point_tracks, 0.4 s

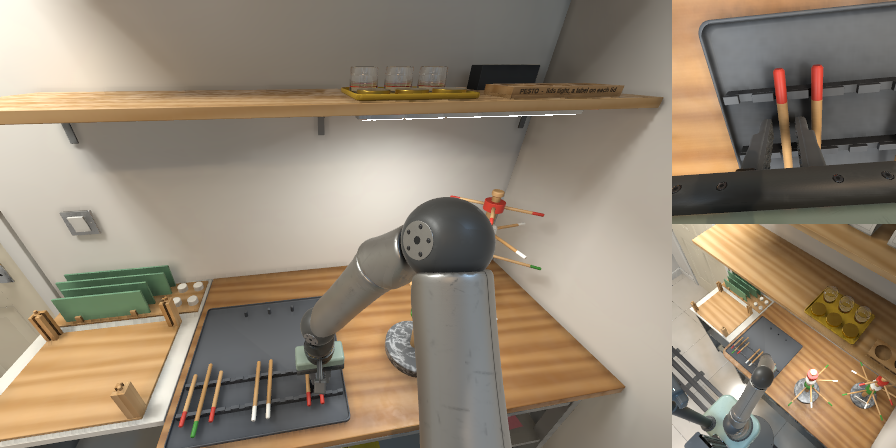R -40 395 704, -2 82 58, -99 7 -13, 23. Base. Head -9 30. Camera 724, 0 -86 -51
0: (318.6, 351.2, 0.635)
1: (327.6, 375.5, 0.707)
2: (311.1, 377.9, 0.701)
base: (0.000, 0.000, 0.000)
head: (-0.151, 0.532)

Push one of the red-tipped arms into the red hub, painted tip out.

0: (318.6, 352.2, 0.636)
1: (323.2, 376.9, 0.707)
2: (315.5, 378.0, 0.704)
